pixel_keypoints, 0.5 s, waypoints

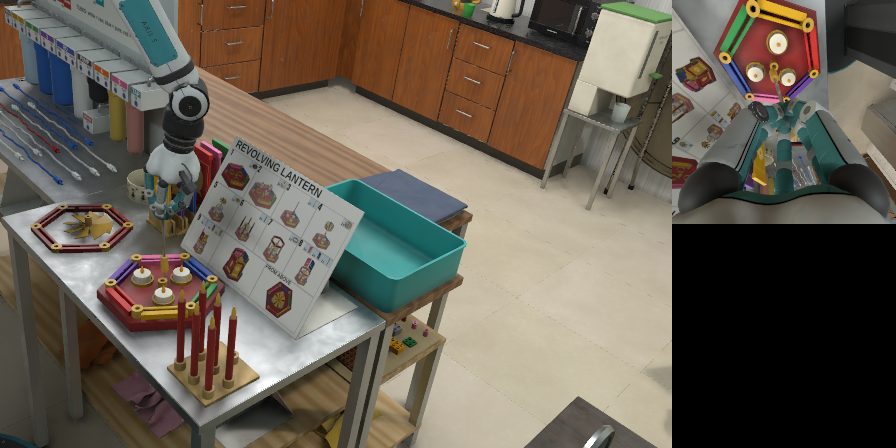R -345 -26 1339, -31 81 49, -85 -47 24, 1, tips 0 -7 147, 9 -3 147, 4 8 150, -5 7 147, -7 -1 145. Base. Camera 1715, 14 -85 -50

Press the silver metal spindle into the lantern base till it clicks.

R341406502335487501324478502t500514491i487509491m489475483r511484487l517505489 B500500500
